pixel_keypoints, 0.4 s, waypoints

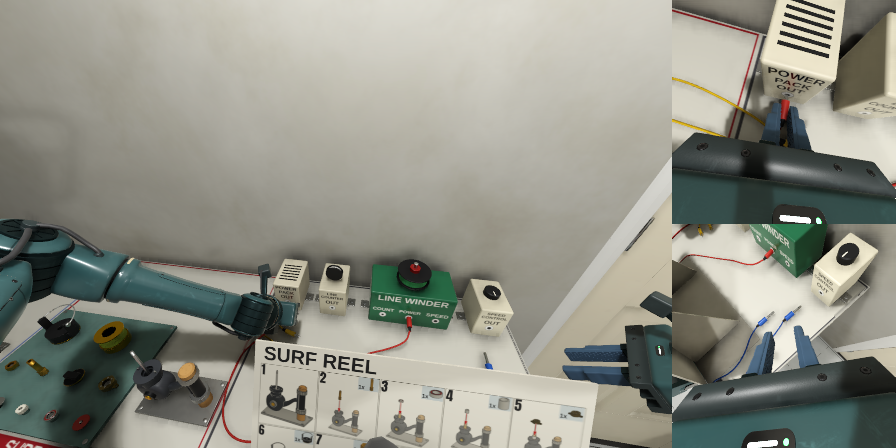R 398 232 428, -49 39 78, 65 -43 63, 28. L -133 218 655, 7 28 96, 99 9 -10, 11. Base. Camera 591, 0 -83 -56

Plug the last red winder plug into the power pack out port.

L435619526453618522445617521 B500500500
